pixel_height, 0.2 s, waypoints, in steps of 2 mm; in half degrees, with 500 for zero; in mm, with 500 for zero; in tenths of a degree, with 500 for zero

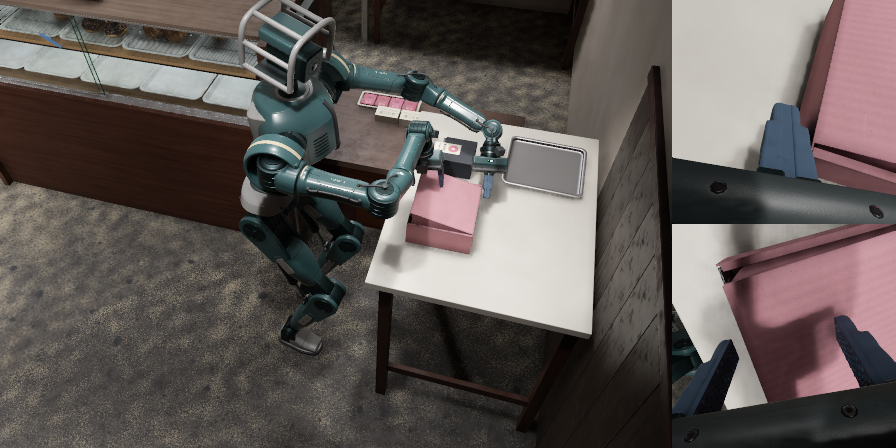R 243 1377 1333, 18 98 -5, 94 -18 -28, 80. L 438 1429 1320, -11 64 -76, -99 1 15, 0. Base. Camera 2300, -3 76 65, 100 4 0

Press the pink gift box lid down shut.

R424183456502500504508 L486194436 B500500500
